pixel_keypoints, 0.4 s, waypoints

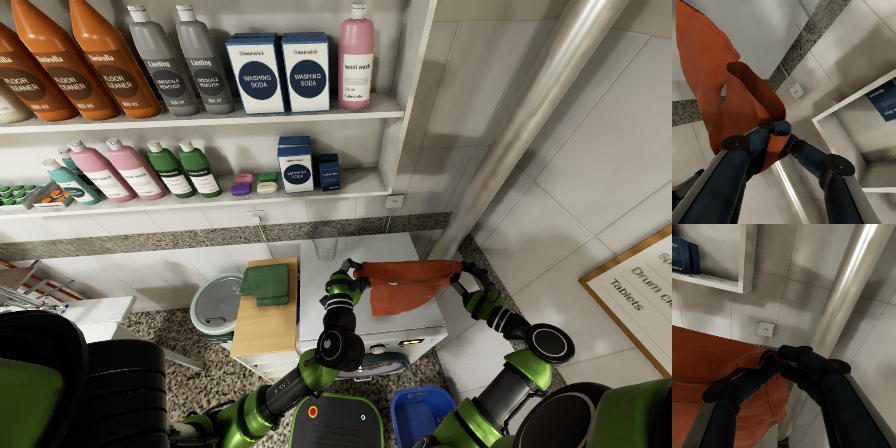R 373 128 652, 1 -63 78, 95 -24 -20, 0, tips 0 -9 143, 12 3 146, -12 2 145. L 69 125 634, 44 -28 86, -55 -84 1, 0, tips 0 2 144, 12 -1 147, -12 -5 147. Base. Head 5 48. Camera 1823, 0 -67 -74

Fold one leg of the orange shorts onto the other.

R648630499624574501632572502t500527484i500477485m500479487 L509604475523565484528579483t500471480i500526484m500526484 B500500500
